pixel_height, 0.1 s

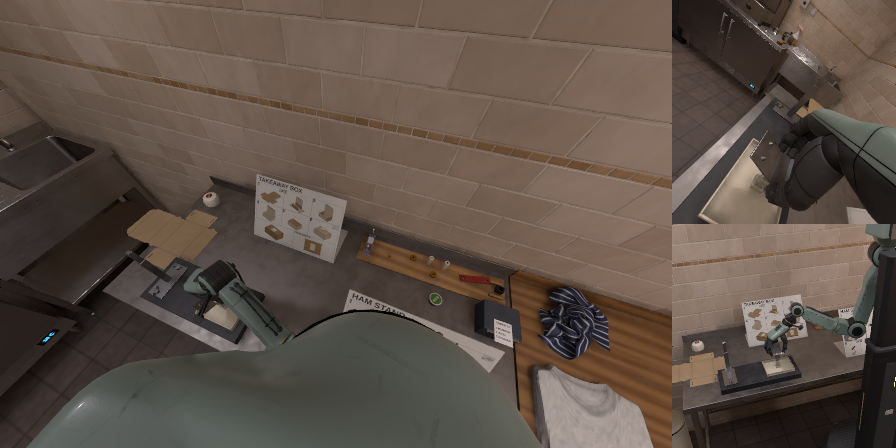R -426 765 265, -2 100 1, -93 -2 36, 50, tips 20 20 149, 31 89 150, 7 89 150, -13 52 67. Base. Head 24 53. Camera 913, 0 80 60, 100 0 0

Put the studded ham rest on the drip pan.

R212295144500499500485t500524495i499488498m500489497r500500500 B500500500
